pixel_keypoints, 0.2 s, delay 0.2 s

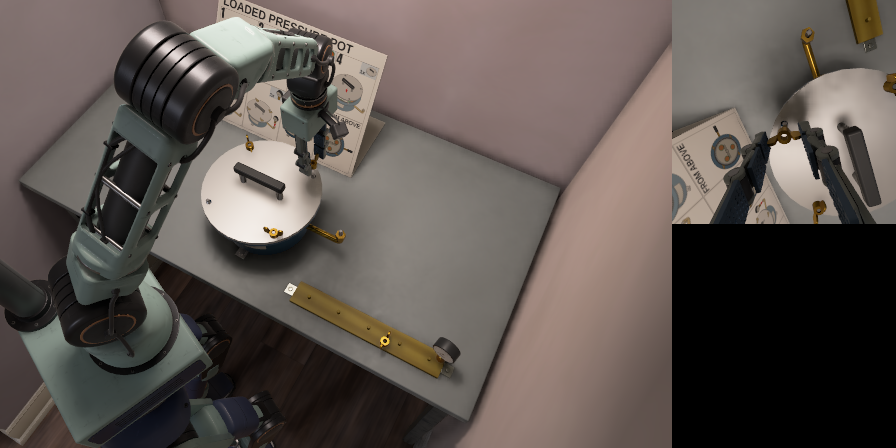R -48 -134 1080, 0 47 88, -56 73 -39, 39. Camera 1072, 0 -48 -88

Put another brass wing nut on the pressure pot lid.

R474356523483399519469423523
